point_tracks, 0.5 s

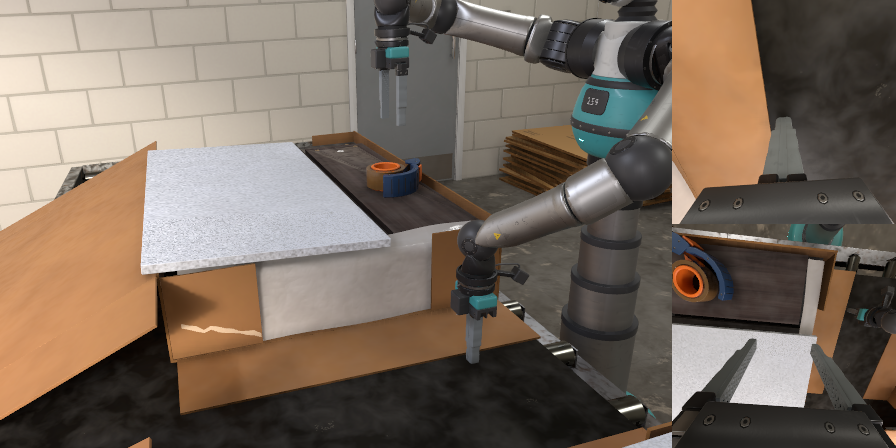R 117 -222 1190, 4 93 36, 28 33 -90, 80. L 250 240 1059, 4 93 36, 28 34 -90, 0. Camera 647, -4 -93 -36
0: (391.4, 54.5, 1.147)
1: (383.2, 111.2, 1.235)
2: (401.1, 119.2, 1.145)
10: (474.5, 295.9, 1.016)
11: (474.4, 357.0, 1.050)
12: (469.0, 351.1, 1.068)

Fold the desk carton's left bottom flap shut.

0: (391.4, 54.6, 1.147)
1: (383.2, 111.2, 1.235)
2: (401.0, 119.2, 1.145)
10: (472.4, 293.8, 1.021)
11: (472.1, 354.6, 1.056)
12: (466.8, 348.8, 1.074)
